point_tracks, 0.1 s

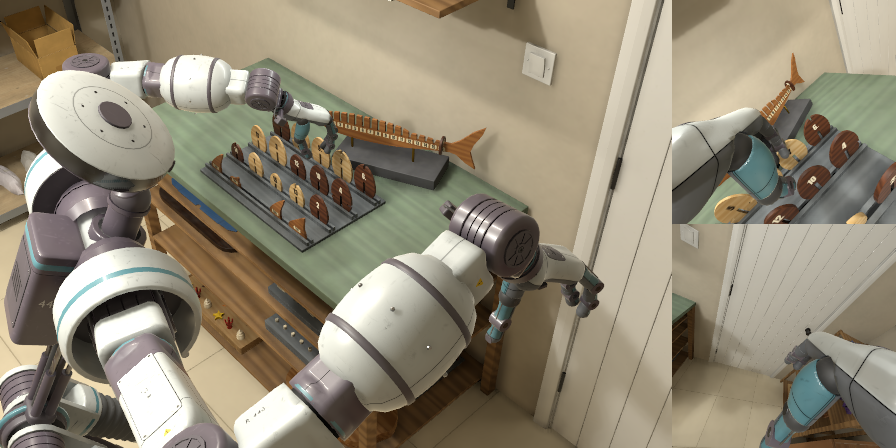R 293 134 1123, 3 76 65, 91 -29 29, 119, tips 21 -14 152, 30 130 154, 6 130 155. L -50 -202 2094, 9 73 67, -90 35 -27, 32, tips 21 -32 153, 29 -84 154, 5 -83 154. Base. Camera 1360, -3 -76 -65
0: (548.5, 255.1, 1.045)
1: (495.3, 330.6, 1.103)
2: (574.9, 299.8, 1.144)
3: (0.021, -0.014, 0.152)
4: (0.030, 0.130, 0.154)
5: (0.006, 0.130, 0.155)
10: (311.7, 111.9, 2.013)
11: (307.9, 151.7, 2.087)
12: (325.0, 145.5, 2.100)
13: (0.021, -0.032, 0.153)
14: (0.029, -0.084, 0.154)
15: (0.005, -0.083, 0.154)
base: (0.000, 0.000, 0.000)

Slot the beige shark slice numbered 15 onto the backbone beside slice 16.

0: (548.6, 255.1, 1.045)
1: (495.4, 330.7, 1.103)
2: (575.0, 299.9, 1.144)
10: (293.5, 118.3, 2.021)
11: (290.3, 158.4, 2.092)
12: (306.3, 150.9, 2.112)
